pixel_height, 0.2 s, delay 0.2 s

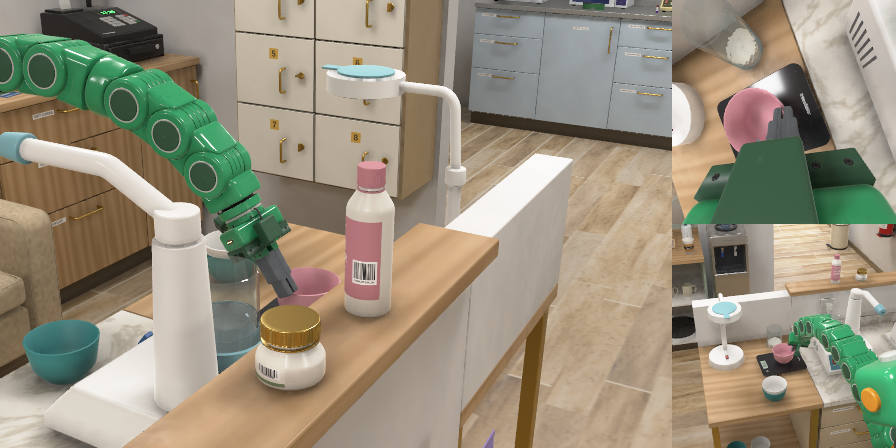R -71 569 1192, 49 85 -19, -63 19 -76, 2. Camera 663, 1 36 93, 100 -1 0

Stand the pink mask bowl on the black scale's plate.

R285291087500500500498
